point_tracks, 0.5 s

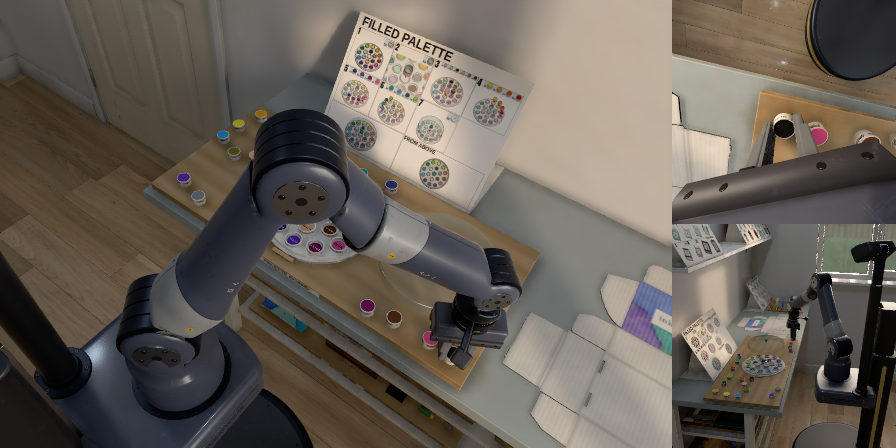R 200 220 904, -6 64 76, -99 -12 2, 26. Base. Camera 867, 6 -64 -76
0: (470.6, 316.2, 0.813)
1: (465.9, 353.9, 0.904)
2: (438.9, 350.5, 0.905)
base: (0.000, 0.000, 0.000)

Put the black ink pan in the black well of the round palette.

0: (454.8, 271.8, 0.805)
1: (444.4, 313.6, 0.896)
2: (432.4, 311.6, 0.897)
